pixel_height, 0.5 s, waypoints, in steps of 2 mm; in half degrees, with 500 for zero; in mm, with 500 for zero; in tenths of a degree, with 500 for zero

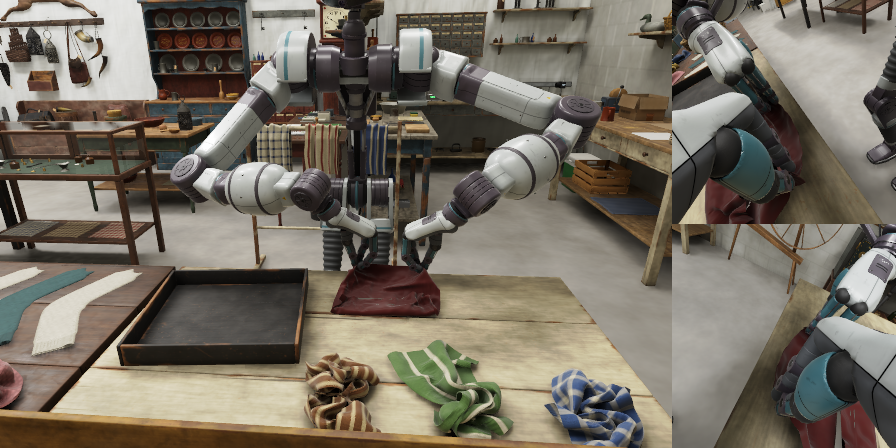R 55 537 1116, 2 99 17, 99 0 -11, 0, tips 16 48 154, 29 60 154, 5 65 156. L 217 533 1077, 2 99 16, 99 1 -15, 0, tips 19 -48 153, 28 -65 155, 6 -62 154. Base. Camera 1402, -1 36 93, 100 2 0

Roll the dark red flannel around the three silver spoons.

R358257435501500500500t508529489i500486493m501489495 L420261436501499499500t505474490i501518493m501506497 B500500500
